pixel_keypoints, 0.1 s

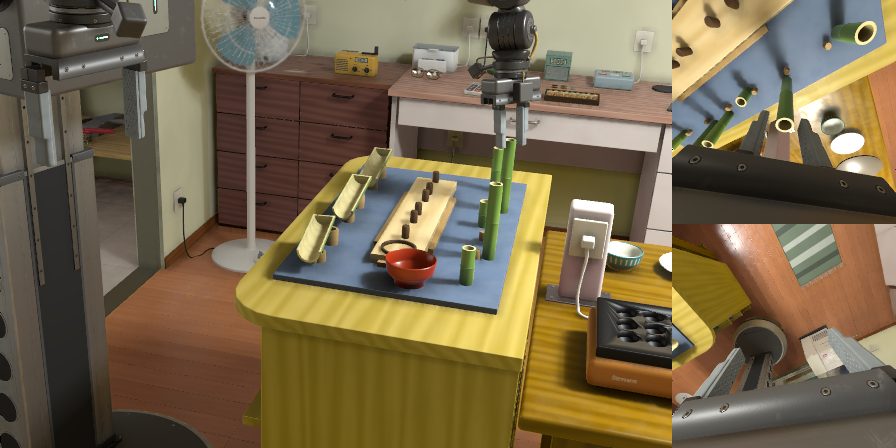R -250 -88 883, -4 92 38, -53 30 -79, 110. L 339 -162 1664, 5 97 24, 88 -15 46, 39. Base. Camera 629, 3 -92 -38

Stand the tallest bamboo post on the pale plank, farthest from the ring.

R249196500 L672296504683386504660391504 B500500500
